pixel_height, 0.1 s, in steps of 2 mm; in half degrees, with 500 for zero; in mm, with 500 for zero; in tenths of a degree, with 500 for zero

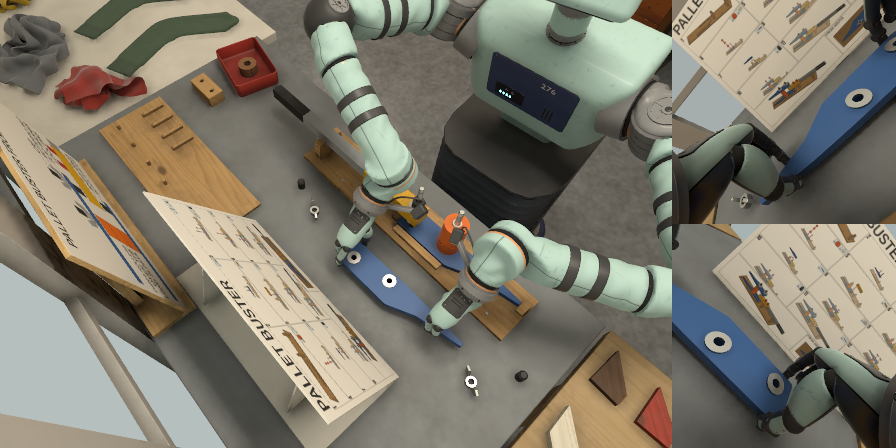R 20 792 383, 0 100 0, -74 0 -67, 33, tips 13 8 105, 13 70 106, 6 37 56. L 168 792 240, 0 100 0, 71 0 71, 7, tips 13 -24 104, 13 -52 105, 5 -37 55. Base. Camera 1669, -1 87 49, 100 1 0

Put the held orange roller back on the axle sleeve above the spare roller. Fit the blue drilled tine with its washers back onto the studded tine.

R352244454500500500485t502522497i502477496m500500498 L439317454500500500493t502481493i503519492m500500499 B500500500
